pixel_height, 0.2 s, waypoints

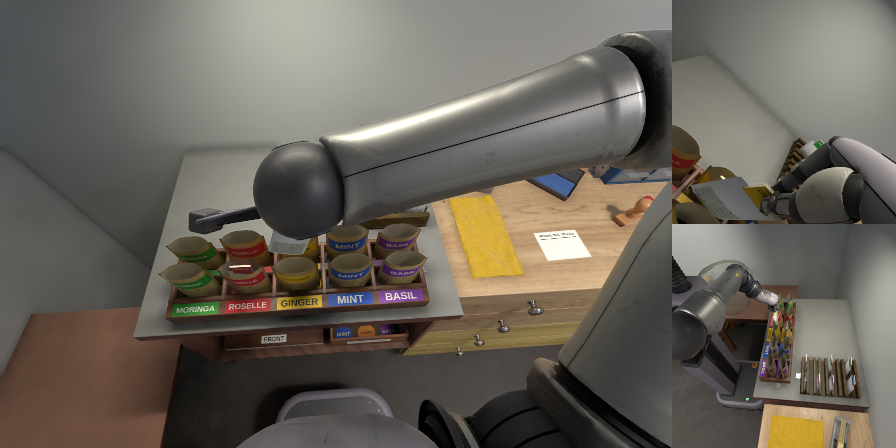R -53 349 237, -10 99 -1, 2 2 100, 0, tips 13 34 106, 14 45 106, 5 38 54, -8 36 48. Base. Head -4 57. Camera 594, 0 84 55, 100 0 0

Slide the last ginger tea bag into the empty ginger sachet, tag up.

R293222244499500500501t501512496i502488495m500499501r500499501 B500500500
